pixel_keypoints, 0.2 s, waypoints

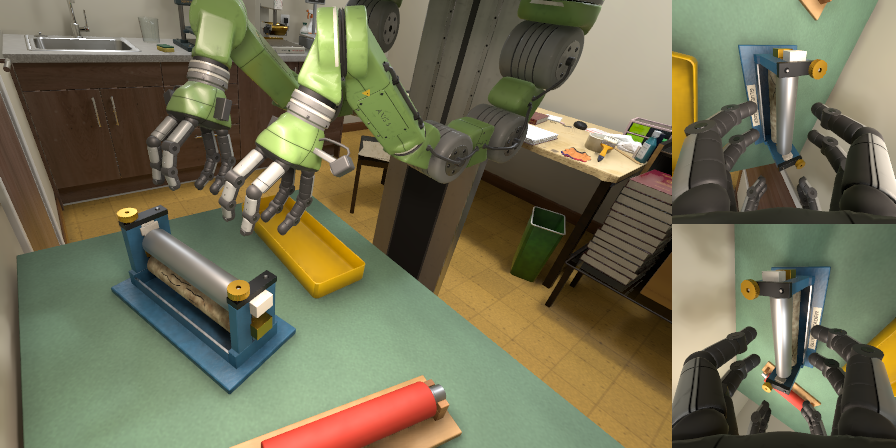R -234 -68 565, -23 97 11, 46 1 89, 60, tips 18 -38 147, 18 38 146, -18 38 146, -18 -38 146. L -108 -7 499, -46 86 24, -47 -1 -88, 60, tips 18 38 147, 18 -38 147, -18 -38 147, -18 38 147. Base. Camera 1336, 11 -83 -54

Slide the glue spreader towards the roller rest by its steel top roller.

R361342509324449506368456512t500500500i500500500m500500500r500500500 L452398509395513505435512512t500500500i500500500m500500500r500500500 B500499501
